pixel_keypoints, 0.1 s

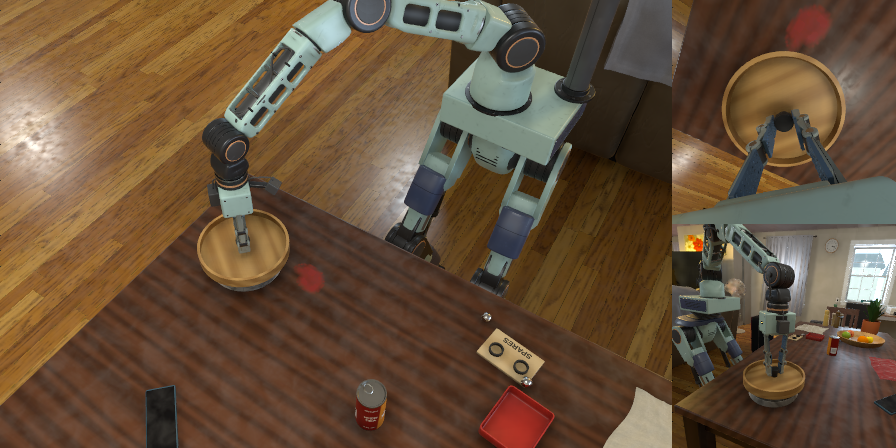R -205 30 1371, -1 65 76, 23 74 -63, 29. Camera 1147, -1 -65 -76

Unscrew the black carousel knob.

R400465502400512498411528507
